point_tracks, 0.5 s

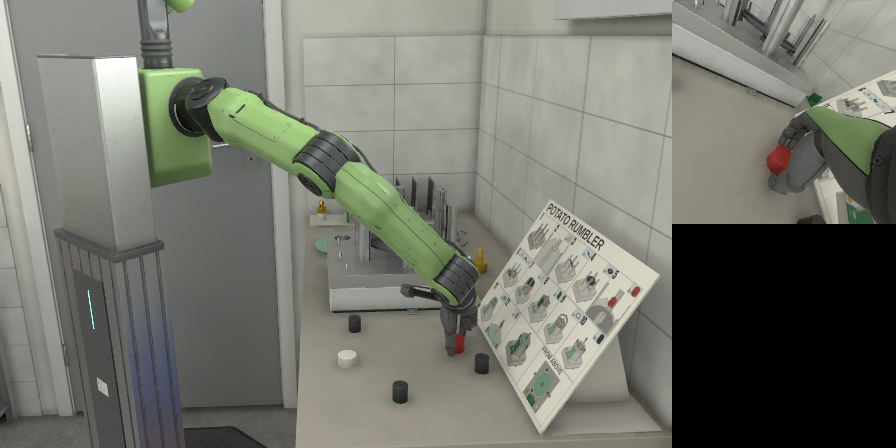R 233 227 1199, 6 91 41, 36 -40 84, 48, tips 16 15 124, 24 77 125, 6 78 125, -10 40 66. Base. Camera 1360, -2 -95 -30
0: (455.0, 285.6, 1.150)
1: (450.1, 348.6, 1.170)
2: (457.0, 329.3, 1.227)
3: (0.016, 0.015, 0.124)
4: (0.024, 0.077, 0.125)
5: (0.006, 0.078, 0.125)
6: (-0.010, 0.040, 0.066)
base: (0.000, 0.000, 0.000)

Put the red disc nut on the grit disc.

0: (455.2, 285.5, 1.150)
1: (451.1, 346.3, 1.176)
2: (456.5, 331.1, 1.221)
3: (0.015, 0.022, 0.124)
4: (0.024, 0.068, 0.125)
5: (0.007, 0.071, 0.125)
